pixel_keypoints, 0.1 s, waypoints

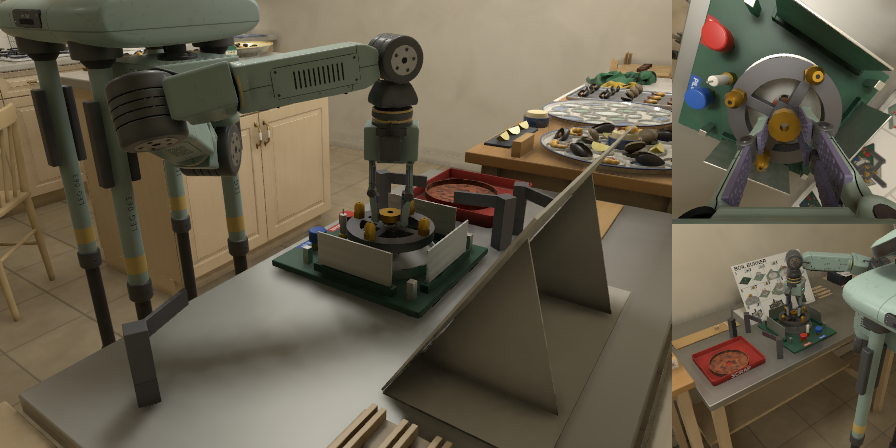R 90 -22 893, 2 92 40, 99 4 -14, 35. Base. Camera 445, -2 -92 -40

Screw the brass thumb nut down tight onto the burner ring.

R554375502542474515563485489 B500500500
